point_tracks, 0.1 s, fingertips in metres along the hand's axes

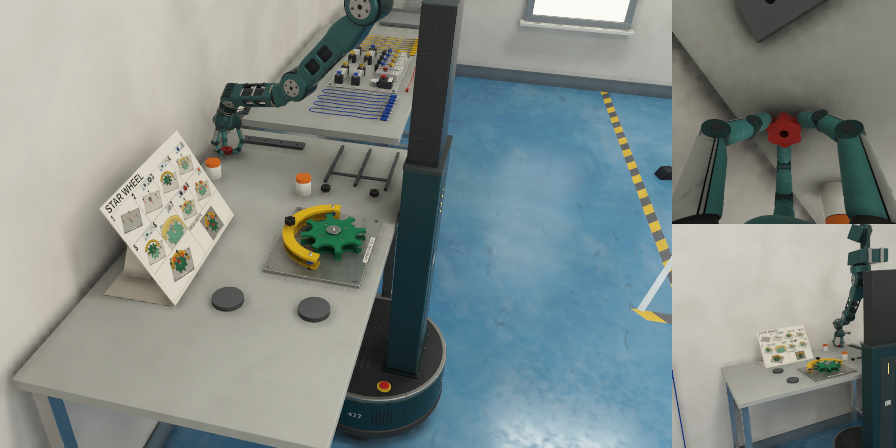R -381 -262 2229, -10 82 57, 36 56 -75, 37, tips 0 -26 152, 23 14 152, -24 14 151. Base. Camera 1053, 2 -83 -56
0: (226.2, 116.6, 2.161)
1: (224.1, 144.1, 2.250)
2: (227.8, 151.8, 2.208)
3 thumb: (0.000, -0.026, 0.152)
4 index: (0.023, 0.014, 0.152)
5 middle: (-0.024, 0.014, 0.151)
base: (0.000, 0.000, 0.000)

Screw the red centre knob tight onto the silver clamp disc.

0: (225.6, 111.8, 2.145)
1: (223.9, 140.8, 2.228)
2: (226.8, 146.4, 2.198)
3 thumb: (0.000, -0.012, 0.146)
4 index: (0.004, 0.002, 0.143)
5 middle: (-0.006, 0.004, 0.143)
